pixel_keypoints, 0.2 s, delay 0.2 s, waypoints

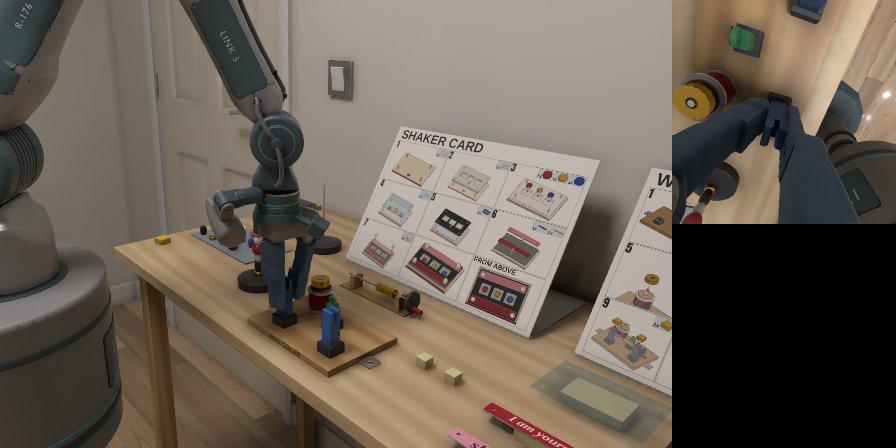R -87 115 863, -2 95 32, -74 20 -64, 17. Base. Camera 1245, 2 -95 -32

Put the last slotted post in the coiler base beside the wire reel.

R442507503449614497438619509 B500500500
